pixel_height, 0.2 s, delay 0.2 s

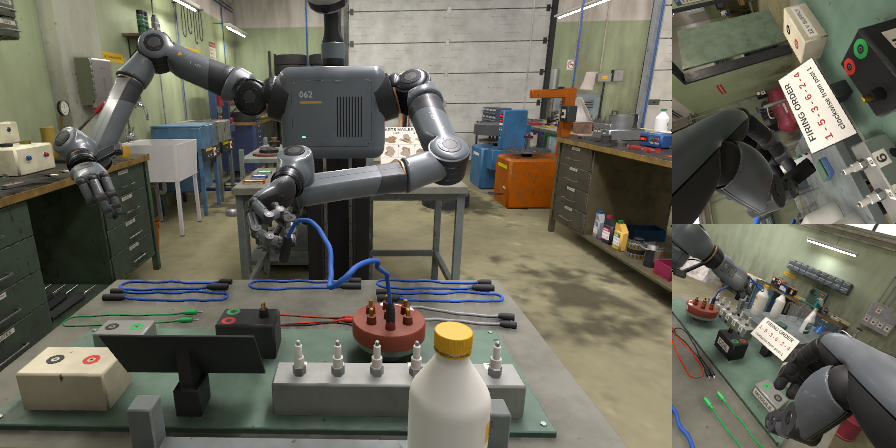R -507 246 978, 37 91 -19, 42 -34 -84, 24, tips 17 27 124, 25 67 124, 6 67 124, -13 40 67. L -94 241 726, 44 43 -79, 88 -3 48, 7, tips 17 -35 123, 25 -59 124, 6 -58 124, -13 -42 57. Base. Camera 473, 0 28 96, 100 1 0

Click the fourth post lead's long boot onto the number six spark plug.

R112210227500500500499t500500500i500500500m500500500r500500499 L289282193472516489493t506468485i499516493m500516491r500499499 B500500500
